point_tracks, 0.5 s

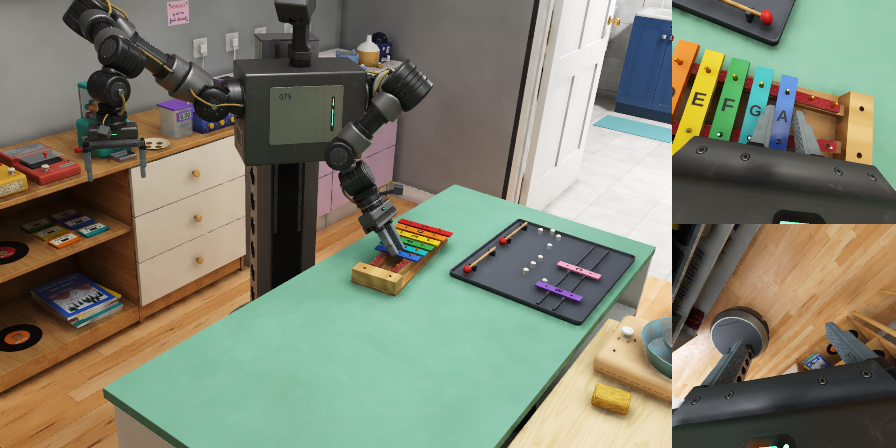R -524 -120 1689, -5 90 44, -95 9 -29, 110. L 156 63 1829, 50 86 9, -49 36 -79, 27. Base. Camera 1688, 5 -90 -44
0: (111.4, 124.7, 1.636)
1: (144.0, 170.9, 1.708)
2: (87.3, 174.7, 1.670)
10: (372.5, 207.0, 1.818)
11: (391.3, 250.7, 1.810)
12: (399.1, 243.6, 1.847)
base: (0.000, 0.000, 0.000)

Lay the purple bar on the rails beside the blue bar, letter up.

0: (111.3, 124.6, 1.636)
1: (143.9, 170.8, 1.708)
2: (87.2, 174.6, 1.670)
10: (405.5, 194.3, 1.779)
11: (423.8, 239.8, 1.766)
12: (432.8, 231.5, 1.810)
